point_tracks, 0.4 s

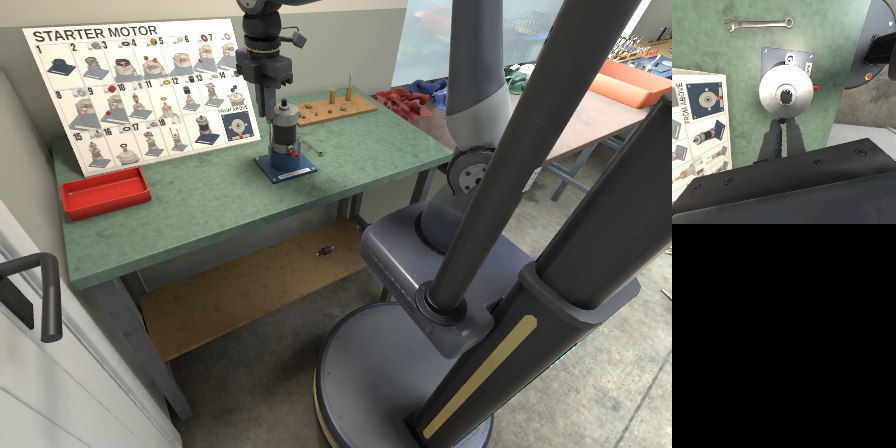R -152 -245 744, -9 72 69, 83 43 -35, 10. Base. Camera 1353, 9 -72 -69
0: (262.3, 53.1, 0.662)
1: (260.6, 109.1, 0.750)
2: (270.8, 113.4, 0.739)
base: (0.000, 0.000, 0.000)

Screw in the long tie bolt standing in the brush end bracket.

0: (261.0, 52.4, 0.666)
1: (264.6, 107.9, 0.757)
2: (264.7, 113.2, 0.739)
